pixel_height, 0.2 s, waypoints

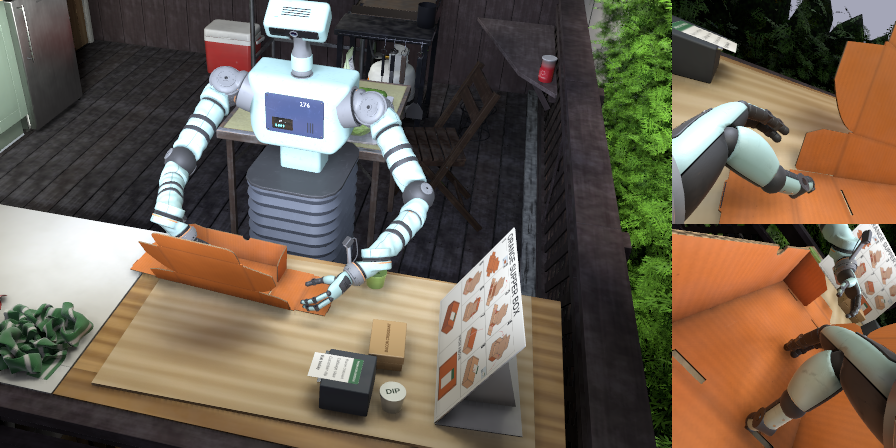R -301 1241 1569, 2 100 -2, 97 -2 -22, 81, tips 14 -8 103, 18 89 104, 3 90 105. L -29 1197 1438, -92 36 14, 11 -11 99, 56, tips 13 -5 105, 18 -74 106, 3 -74 105. Base. Camera 1263, 2 56 83, 100 -4 0

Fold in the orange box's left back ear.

R208274010502499503489t496502500i500500500m500492503 L301306057502494499501t500500499i500500500m500500500 B500500500
